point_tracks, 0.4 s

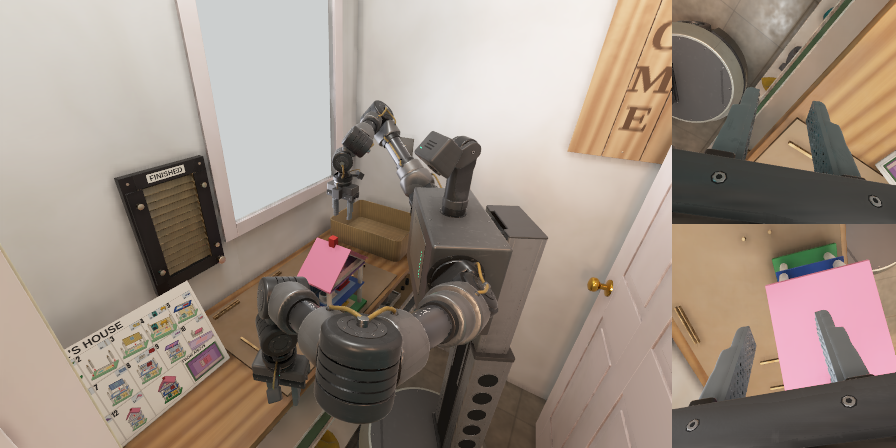R 25 -37 1204, 1 88 47, 80 27 -53, 50. L -113 386 723, 1 88 48, -98 -9 17, 40. Base. Camera 924, -1 -88 -48
0: (341.8, 182.8, 1.148)
1: (334.2, 210.8, 1.223)
2: (349.5, 215.6, 1.186)
10: (279.5, 359.3, 0.665)
11: (271.7, 393.2, 0.728)
12: (297.2, 398.0, 0.718)
base: (0.000, 0.000, 0.000)

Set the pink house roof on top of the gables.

0: (345.5, 179.1, 1.198)
1: (338.0, 206.1, 1.274)
2: (352.8, 210.6, 1.237)
10: (279.6, 359.3, 0.665)
11: (271.7, 393.2, 0.728)
12: (297.3, 398.0, 0.717)
